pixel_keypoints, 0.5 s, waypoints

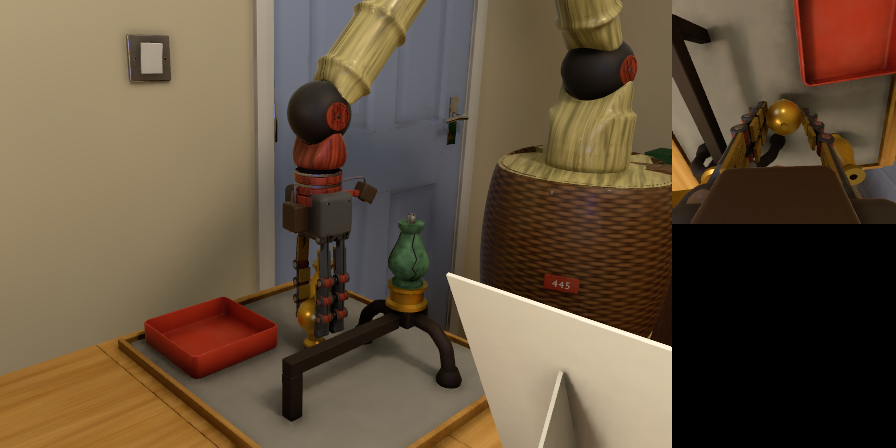R -28 124 844, -3 96 28, -61 -24 76, 49. Camera 428, 3 -96 -29

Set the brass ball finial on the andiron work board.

R480518503491649508467627498
